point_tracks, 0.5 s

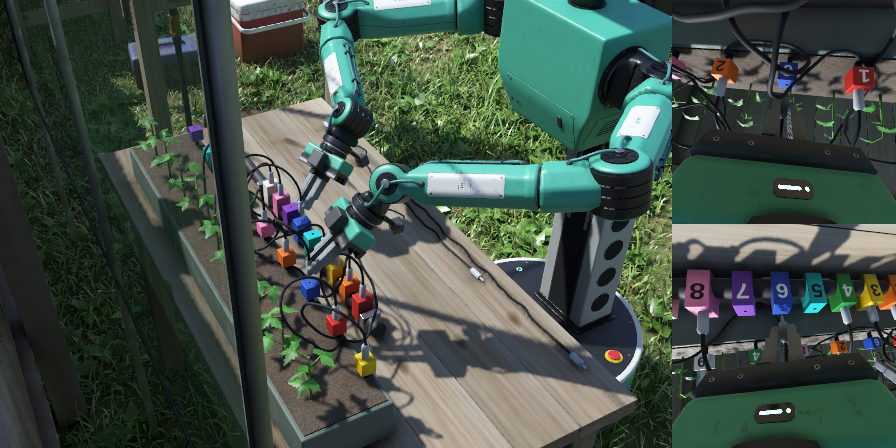R -69 -47 1719, -50 87 5, 70 43 -57, 11. L -40 72 1444, -67 68 28, 28 59 -76, 11. Base. Camera 1123, -1 -79 -61
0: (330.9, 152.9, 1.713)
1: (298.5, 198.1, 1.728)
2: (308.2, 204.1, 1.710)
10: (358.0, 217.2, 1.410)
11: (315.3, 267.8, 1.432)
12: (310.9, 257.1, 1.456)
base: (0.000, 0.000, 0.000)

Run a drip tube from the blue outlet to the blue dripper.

0: (331.3, 157.9, 1.720)
1: (300.7, 204.0, 1.731)
2: (307.0, 207.9, 1.720)
10: (358.2, 223.0, 1.417)
11: (314.9, 271.1, 1.444)
12: (312.1, 264.2, 1.459)
